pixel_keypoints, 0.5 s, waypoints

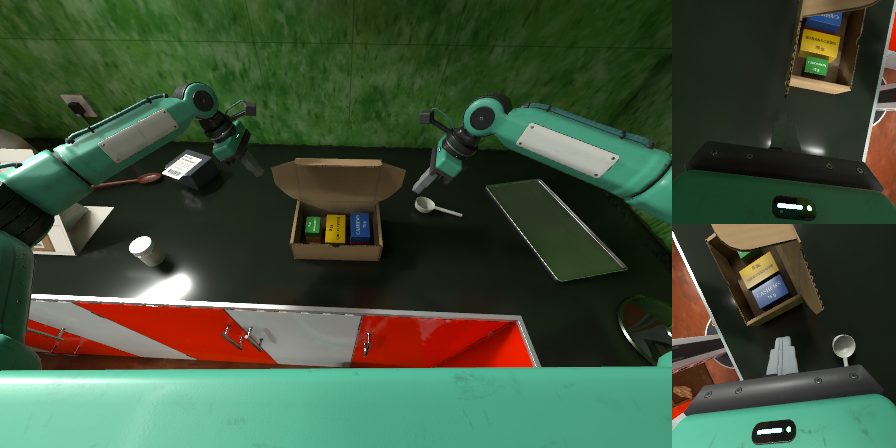R 207 -92 636, -38 55 74, 31 -68 66, 0. L -214 -145 695, 42 56 71, -2 79 -61, 0. Base. Head 0 52. Camera 652, 0 -61 -79

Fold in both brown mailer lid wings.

R615373592583430575581420578 L392366501423424497424414504 B500500500
